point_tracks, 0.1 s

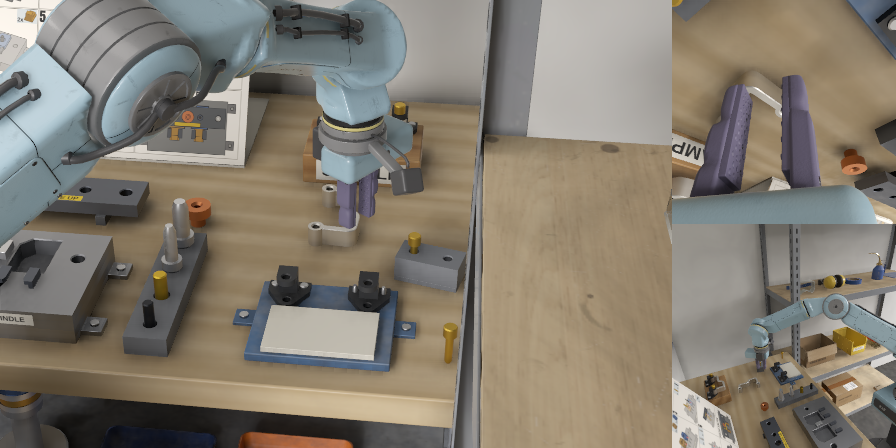R 16 -11 1200, -1 84 54, -67 40 -63, 21. Camera 719, 1 -84 -55
0: (352.2, 112.7, 1.135)
1: (362.3, 205.3, 1.213)
2: (337.3, 220.2, 1.187)

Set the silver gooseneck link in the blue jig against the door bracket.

0: (349.4, 104.8, 1.156)
1: (354.6, 194.0, 1.238)
2: (341.3, 212.5, 1.206)
